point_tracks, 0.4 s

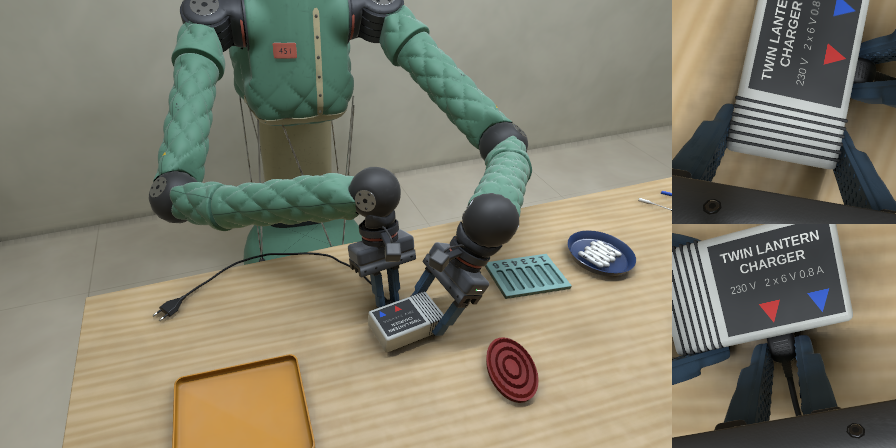R 95 140 849, 14 93 35, -91 26 -31, 19. L 168 162 835, -40 81 43, -41 -58 71, 70. Camera 1478, 0 -77 -64
0: (379.3, 239.2, 0.807)
1: (395.5, 295.1, 0.855)
2: (377.2, 301.6, 0.843)
10: (461.2, 260.9, 0.783)
11: (413.9, 294.8, 0.867)
12: (441.0, 330.0, 0.803)

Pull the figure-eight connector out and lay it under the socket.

0: (375.6, 234.5, 0.817)
1: (387.5, 291.5, 0.862)
2: (378.2, 294.8, 0.856)
10: (460.9, 260.1, 0.783)
11: (415.0, 295.9, 0.863)
12: (439.1, 327.2, 0.807)
